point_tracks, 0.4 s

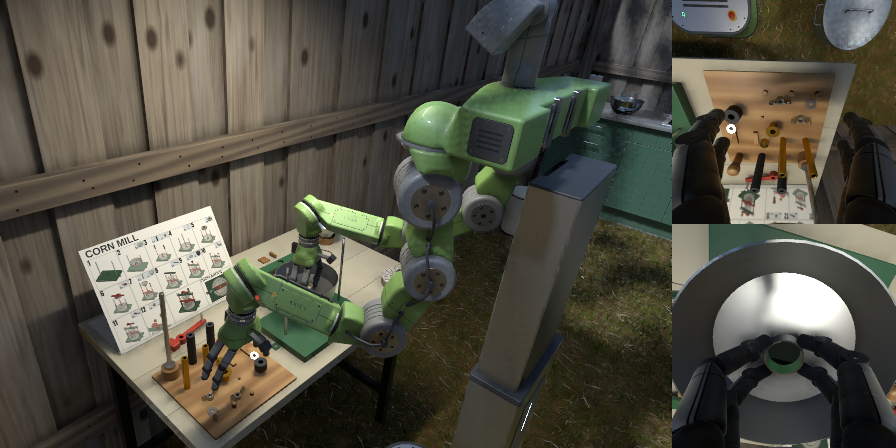R -91 187 1423, -8 88 46, -43 39 -81, 27, tips 19 -21 145, 18 22 145, -18 22 146, -18 -21 145. L -231 324 1089, -18 83 53, -65 31 -70, 126, tips 18 74 147, 18 -74 147, -18 -74 147, -18 74 147. Base. Camera 932, 7 -89 -46
0: (307.1, 250.7, 1.367)
1: (308.8, 280.6, 1.442)
2: (301.4, 288.3, 1.404)
3: (0.019, -0.021, 0.145)
4: (0.018, 0.022, 0.145)
5: (-0.018, 0.022, 0.146)
6: (-0.018, -0.021, 0.145)
10: (239.7, 325.4, 1.025)
11: (209.9, 378.8, 1.038)
12: (259.9, 346.6, 1.140)
13: (0.018, 0.074, 0.147)
14: (0.018, -0.074, 0.147)
15: (-0.018, -0.074, 0.147)
16: (-0.018, 0.074, 0.147)
base: (0.000, 0.000, 0.000)

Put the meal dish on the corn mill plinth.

0: (315.5, 264.4, 1.352)
1: (315.8, 295.3, 1.420)
2: (310.8, 300.8, 1.394)
3: (0.019, 0.003, 0.134)
4: (0.018, -0.014, 0.127)
5: (-0.018, -0.014, 0.127)
6: (-0.018, 0.014, 0.127)
10: (239.5, 325.5, 1.025)
11: (209.7, 378.9, 1.038)
12: (259.7, 346.8, 1.140)
